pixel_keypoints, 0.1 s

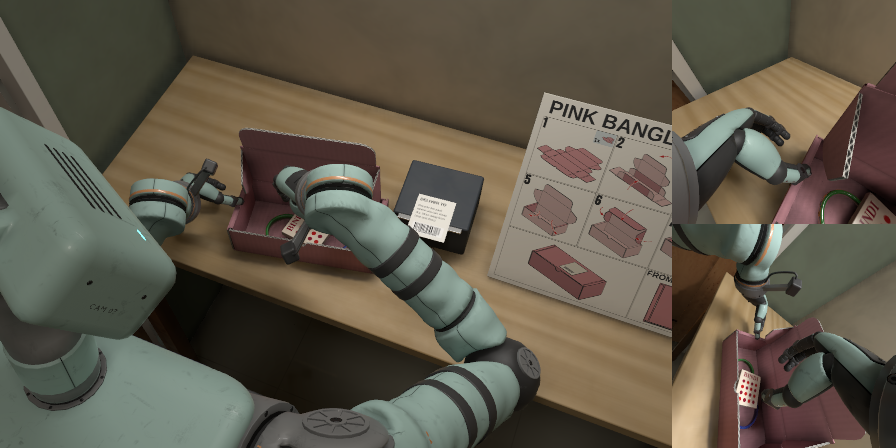R -53 -22 985, 6 39 92, -58 -74 35, 40, tips 13 12 105, 17 67 105, 3 63 105. L -179 -46 1127, 67 16 73, 61 44 -66, 43, tips 18 -10 104, 18 -66 105, 4 -66 105. Base. Camera 1743, -5 -55 -83

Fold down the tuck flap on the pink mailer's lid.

R453400481469483486453436484t500503500i500495500m500497500 L331436504399468509384450500t492495500i500500500 B500500500
